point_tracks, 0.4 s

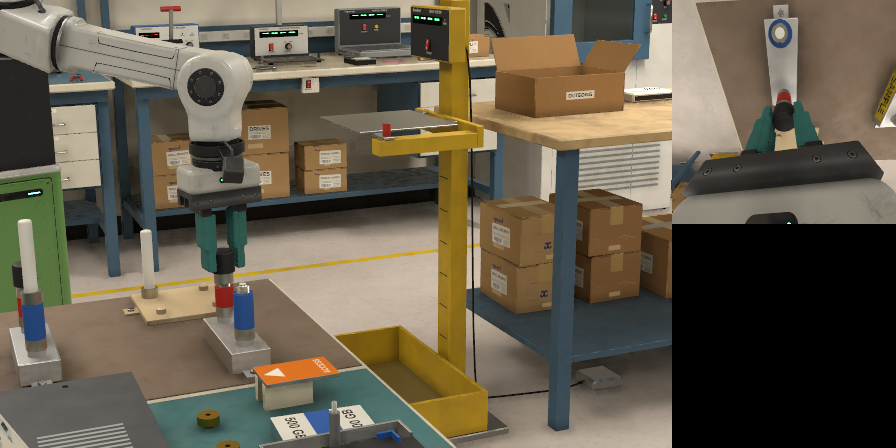R -144 44 1345, 2 97 25, -87 14 -47, 28. Base. Camera 1345, -2 -97 -25
0: (217.0, 165.3, 1.315)
1: (239.2, 254.7, 1.356)
2: (204.4, 260.6, 1.334)
base: (0.000, 0.000, 0.000)

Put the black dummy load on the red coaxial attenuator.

0: (217.4, 167.9, 1.316)
1: (229.8, 259.0, 1.349)
2: (214.8, 261.1, 1.342)
